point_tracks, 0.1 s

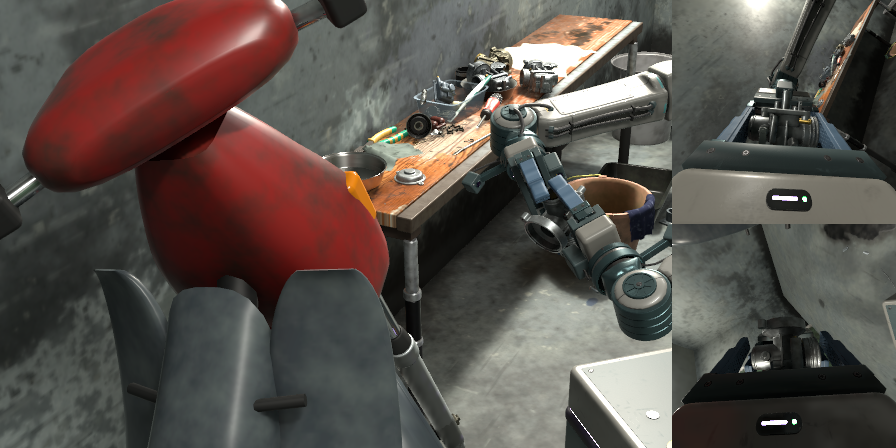R 301 -5 1330, 12 66 -74, 41 64 64, 102. L 325 -23 1333, -27 -59 76, 42 64 64, 87. Camera 1264, -5 -90 -44
0: (527.3, 166.0, 1.419)
1: (538.1, 190.1, 1.291)
2: (561.5, 246.4, 1.369)
10: (608.3, 259.8, 1.241)
11: (576.5, 231.3, 1.367)
12: (556.4, 181.3, 1.298)

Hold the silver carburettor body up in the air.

0: (527.2, 165.9, 1.419)
1: (537.4, 188.4, 1.289)
2: (562.1, 247.6, 1.371)
10: (608.4, 259.1, 1.241)
11: (575.6, 228.5, 1.364)
12: (557.4, 183.2, 1.302)
